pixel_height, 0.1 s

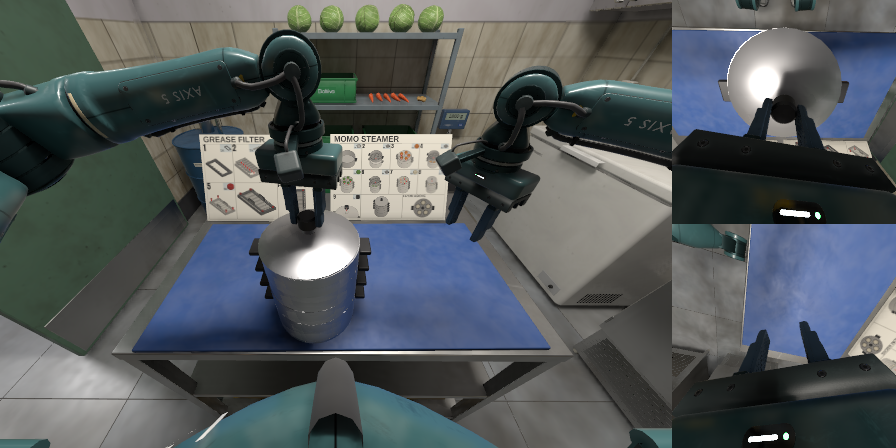R 236 266 313, 0 100 0, -47 0 88, 43. L -49 234 297, 1 100 1, -98 1 21, 32. Base. Head 0 40. Camera 524, 0 64 77, 100 0 0

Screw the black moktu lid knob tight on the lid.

R464225258 L307216291500501500524 B500500500
